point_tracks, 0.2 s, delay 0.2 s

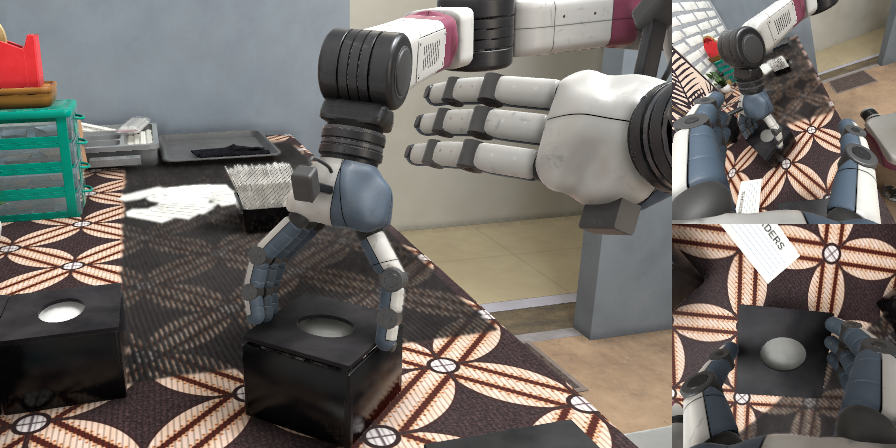R -14 86 646, -18 98 0, -93 -17 31, 102, tips 0 -64 145, 23 54 147, 0 56 147, -23 60 146. L 135 -47 516, -31 -1 95, 90 32 29, 126, tips 0 76 145, 23 -74 147, 0 -74 147, -23 -74 147. Camera 1196, 0 -95 -31
0: (343.1, 188.5, 0.645)
1: (383.0, 330.8, 0.627)
2: (260.3, 302.7, 0.665)
3: (0.000, -0.064, 0.145)
4: (0.023, 0.054, 0.147)
5: (0.000, 0.056, 0.147)
6: (-0.023, 0.060, 0.146)
10: (634.1, 142.8, 0.402)
11: (596.3, 192.7, 0.537)
12: (433.1, 123.0, 0.495)
13: (0.000, 0.076, 0.145)
14: (0.023, -0.074, 0.147)
15: (0.000, -0.074, 0.147)
16: (-0.023, -0.074, 0.147)

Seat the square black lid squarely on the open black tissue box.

0: (343.4, 194.7, 0.648)
1: (375.2, 334.7, 0.632)
2: (267.8, 309.8, 0.665)
3: (0.000, -0.059, 0.146)
5: (0.000, 0.055, 0.147)
6: (-0.023, 0.052, 0.147)
10: (634.0, 142.6, 0.402)
11: (596.2, 192.6, 0.538)
12: (433.1, 122.9, 0.495)
